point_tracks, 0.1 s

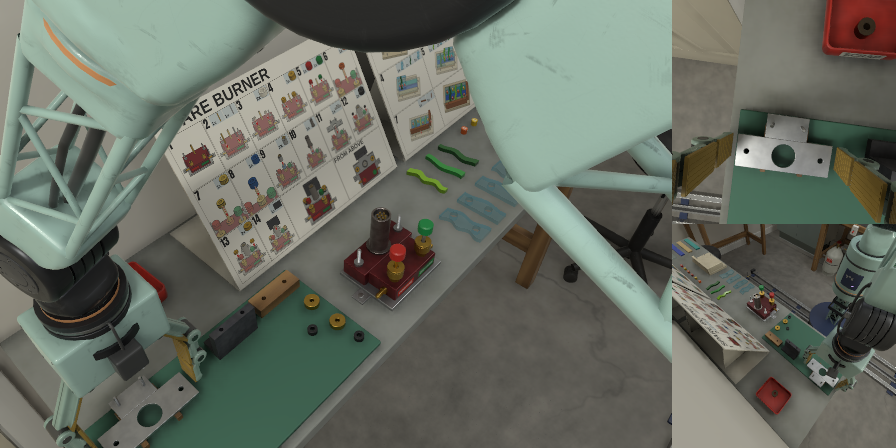R -257 246 754, 0 69 73, 67 -54 51, 143. Camera 753, 0 -69 -73
0: (118.3, 361.0, 0.667)
1: (88.8, 451.6, 0.712)
2: (191.9, 366.0, 0.795)

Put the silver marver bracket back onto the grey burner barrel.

0: (119.7, 362.9, 0.669)
1: (90.0, 453.1, 0.715)
2: (192.7, 367.6, 0.798)
